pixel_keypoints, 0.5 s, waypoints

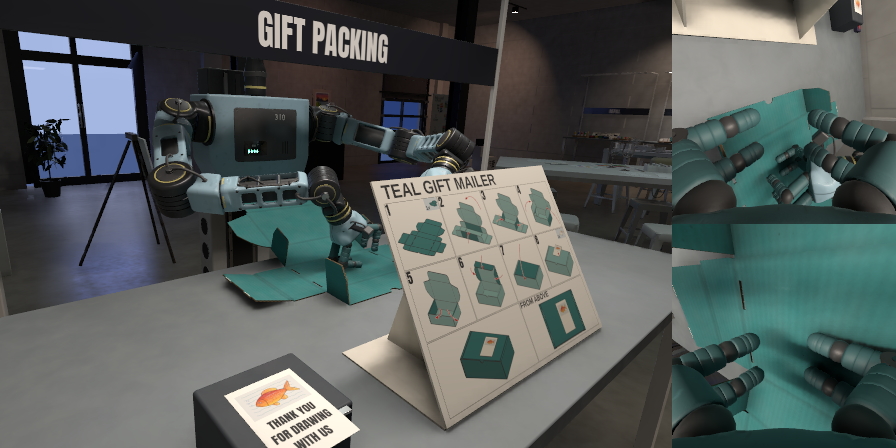R 66 81 995, 42 72 55, -67 66 -35, 39, tips 19 -28 112, 19 27 111, -19 27 111, -19 -27 111. L 178 -3 876, -44 79 -42, -68 -60 -42, 39, tips 19 27 112, 19 -28 112, -19 -27 111, -19 27 112. Base. Camera 349, 3 -97 -26

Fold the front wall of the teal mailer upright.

R505501502534540503516569501t500500500i500510502m500514505r500500501 L605436494579487490596513489t500499500i500500500m500500500r500501500 B500500500
